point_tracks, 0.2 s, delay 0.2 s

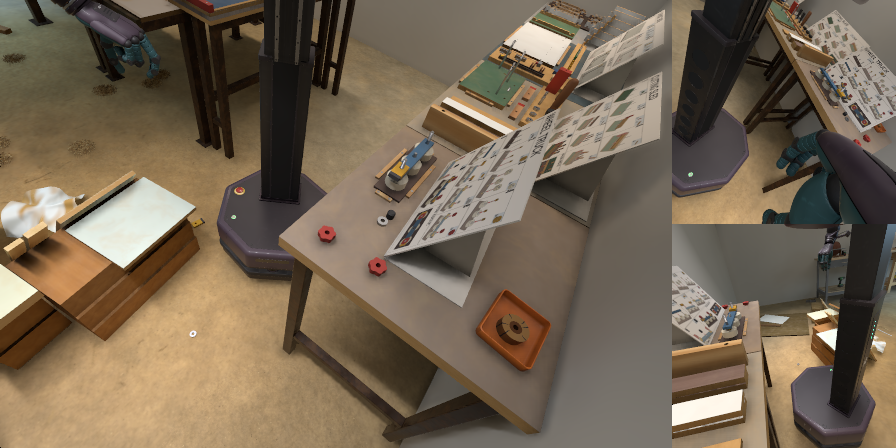R -455 -352 737, -17 60 78, 98 1 20, 47, tips 15 16 124, 23 78 126, 6 77 125, -10 40 66, -21 39 59. Base. Camera 1412, 17 -60 -78
0: (115.3, 8.7, 0.643)
1: (118.0, 66.2, 0.730)
2: (150.4, 69.4, 0.743)
3: (0.015, 0.016, 0.124)
4: (0.023, 0.078, 0.126)
5: (0.006, 0.077, 0.125)
6: (-0.010, 0.040, 0.066)
7: (-0.021, 0.039, 0.059)
base: (0.000, 0.000, 0.000)

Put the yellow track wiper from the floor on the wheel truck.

0: (115.3, 8.7, 0.643)
1: (117.8, 66.2, 0.730)
2: (150.4, 69.4, 0.743)
7: (-0.022, 0.039, 0.058)
base: (0.000, 0.000, -0.251)
